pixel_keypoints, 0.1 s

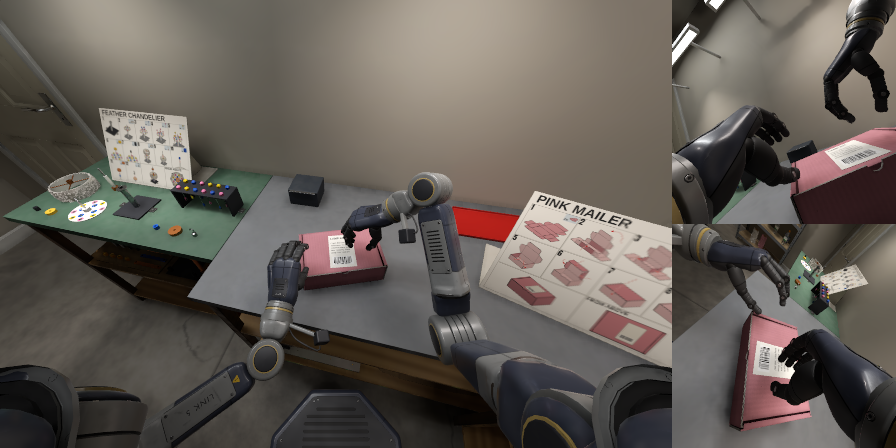R 65 55 603, -4 67 74, -96 -23 16, 32, tips 15 23 124, 21 71 126, 4 70 125, -12 71 122, -27 73 109. L -82 86 581, 21 -31 93, 8 95 30, 50, tips 13 -8 125, 21 -73 125, 4 -73 125, -12 -73 122, -27 -76 109. Base. Head 0 47. Camera 1423, 0 -68 -73

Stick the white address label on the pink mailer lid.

R553473498552526498531514504t500497500i500503500m500503500r500504500l499503500 L432585473457567480453526475t502496499i500493500m500492500r500492500l500493500 B500500500
